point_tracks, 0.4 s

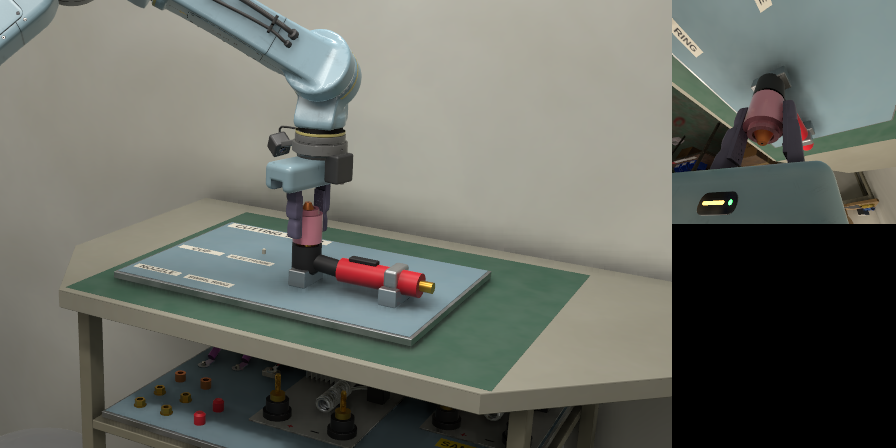R -24 -3 1266, -4 96 28, 65 -19 74, 37. Camera 443, 4 -96 -28
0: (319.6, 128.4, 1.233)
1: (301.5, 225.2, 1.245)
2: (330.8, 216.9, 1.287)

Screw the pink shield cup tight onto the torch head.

0: (322.5, 132.7, 1.218)
1: (311.8, 225.6, 1.253)
2: (327.8, 226.4, 1.252)
